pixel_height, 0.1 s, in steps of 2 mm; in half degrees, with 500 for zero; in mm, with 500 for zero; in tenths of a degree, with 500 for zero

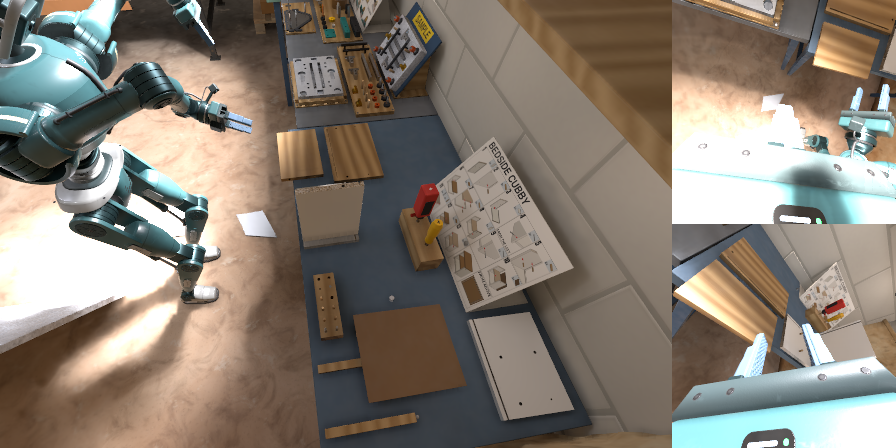R -292 718 841, 94 33 -8, 27 -88 -40, 50. L -422 561 1079, 35 93 3, 16 -3 -99, 0. Base. Camera 1712, 1 85 53, 100 -1 0

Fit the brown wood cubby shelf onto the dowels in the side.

R254131482481485483500 L208040575500500500501 B500500500
